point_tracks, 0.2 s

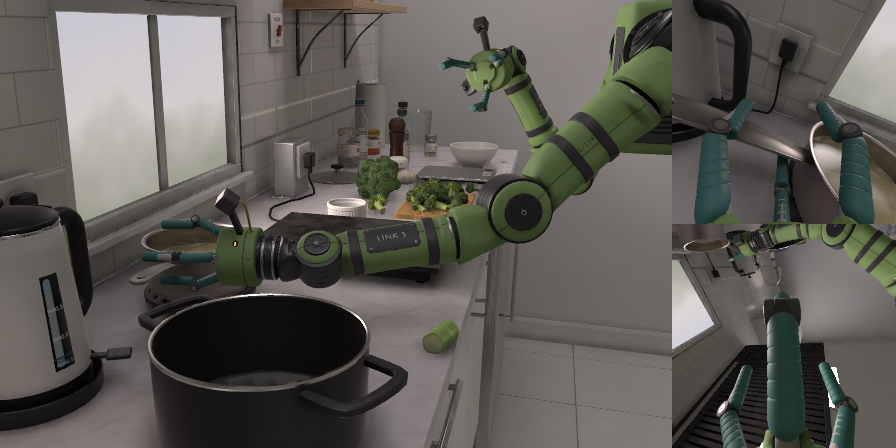R 250 -275 1307, -51 30 -80, 82 46 -35, 102. L -250 42 989, -99 -3 12, 8 -89 46, 80. Camera 422, 0 -96 -27
0: (489.2, 69.5, 1.403)
1: (439.7, 65.0, 1.328)
2: (496.9, 89.8, 1.285)
10: (241.8, 255.5, 0.975)
11: (166.2, 221.7, 1.012)
12: (152.6, 285.1, 0.966)

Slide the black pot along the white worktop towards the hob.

0: (489.2, 69.5, 1.403)
1: (439.7, 64.9, 1.328)
2: (496.9, 89.8, 1.286)
10: (254.4, 254.7, 0.972)
11: (177.7, 221.2, 1.008)
12: (164.9, 284.6, 0.961)
